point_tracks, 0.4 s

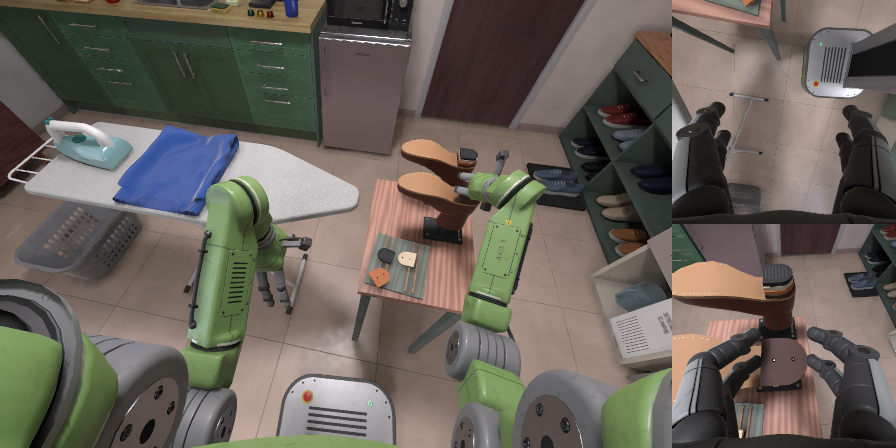R 392 -109 774, 18 -21 96, 97 20 -14, 51, tips 18 -33 146, 18 34 146, -18 34 147, -18 -35 147. L -119 107 638, 13 54 83, -7 84 -54, 126, tips 18 74 147, 18 -74 147, -18 -74 147, -18 74 147. Base. Camera 813, 0 -56 -83
0: (490.3, 188.0, 0.658)
1: (461.7, 181.9, 0.779)
2: (488.0, 186.3, 0.769)
3: (0.018, -0.033, 0.146)
4: (0.018, 0.034, 0.146)
5: (-0.018, 0.034, 0.147)
6: (-0.018, -0.035, 0.147)
10: (265.7, 244.3, 0.538)
11: (277.5, 300.7, 0.598)
12: (288.5, 241.6, 0.677)
13: (0.018, 0.074, 0.147)
14: (0.018, -0.074, 0.147)
15: (-0.018, -0.074, 0.147)
16: (-0.018, 0.074, 0.147)
base: (0.000, 0.000, 0.000)

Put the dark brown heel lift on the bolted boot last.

0: (487.6, 191.6, 0.670)
1: (459.7, 185.0, 0.790)
2: (485.8, 189.5, 0.780)
5: (-0.018, 0.019, 0.144)
6: (-0.018, -0.020, 0.144)
